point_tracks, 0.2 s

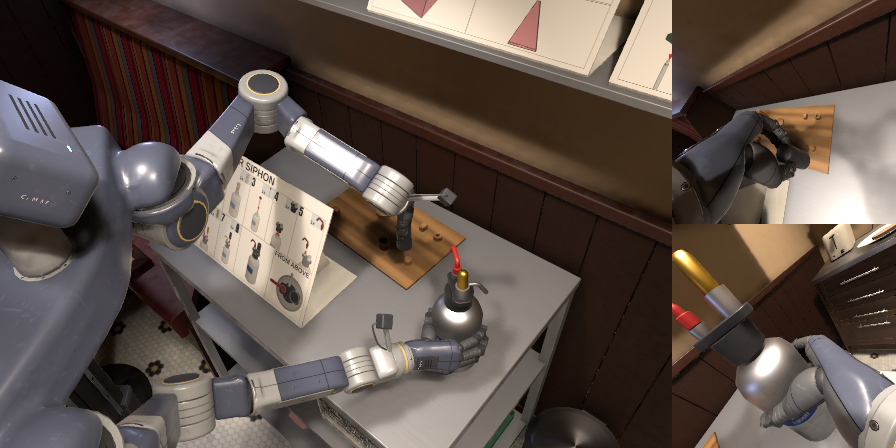R 241 197 1075, 52 -41 75, 85 29 -43, 90, tips 16 -10 123, 22 95 125, 5 95 126, -11 95 122, -26 90 109. L 144 5 1153, 11 69 71, -15 72 -68, 24, tips 15 -28 124, 23 -67 125, 6 -67 125, -10 -43 55, -22 -42 51. Base. Camera 1902, -11 -69 -71
0: (433.8, 359.3, 0.986)
1: (431.4, 312.7, 1.099)
2: (484.3, 333.3, 1.051)
3: (0.016, -0.010, 0.123)
4: (0.022, 0.095, 0.125)
5: (0.005, 0.095, 0.126)
6: (-0.011, 0.095, 0.122)
7: (-0.026, 0.090, 0.109)
10: (401.5, 183.3, 1.067)
11: (402.3, 233.2, 1.138)
12: (403.7, 218.0, 1.168)
13: (0.015, -0.028, 0.124)
14: (0.023, -0.067, 0.125)
15: (0.006, -0.067, 0.125)
16: (-0.010, -0.043, 0.055)
17: (-0.022, -0.042, 0.051)
base: (0.000, 0.000, 0.000)

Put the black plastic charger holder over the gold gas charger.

0: (433.3, 361.2, 0.991)
1: (433.9, 316.1, 1.102)
2: (479.4, 334.1, 1.062)
3: (0.012, 0.034, 0.125)
4: (0.021, 0.070, 0.125)
5: (0.005, 0.074, 0.124)
6: (-0.011, 0.088, 0.123)
7: (-0.026, 0.087, 0.110)
10: (399.5, 178.7, 1.020)
11: (400.0, 228.4, 1.096)
12: (402.2, 218.0, 1.116)
13: (0.015, -0.043, 0.120)
14: (0.022, -0.059, 0.123)
15: (0.006, -0.059, 0.122)
16: (-0.011, -0.044, 0.055)
